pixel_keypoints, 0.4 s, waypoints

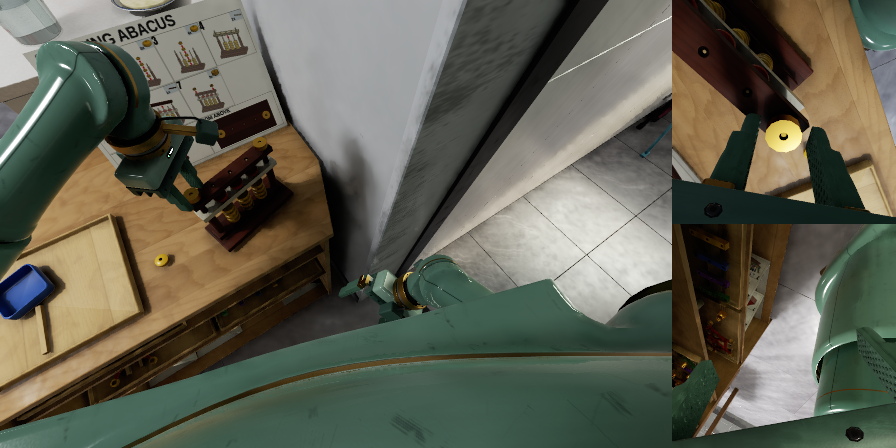R 63 186 630, -57 42 71, 75 63 22, 110. L -252 -52 484, 1 46 89, -13 88 -45, 38. Camera 1323, 0 -45 -89

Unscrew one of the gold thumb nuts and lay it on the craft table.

R566603500 L312380498351460518356446482
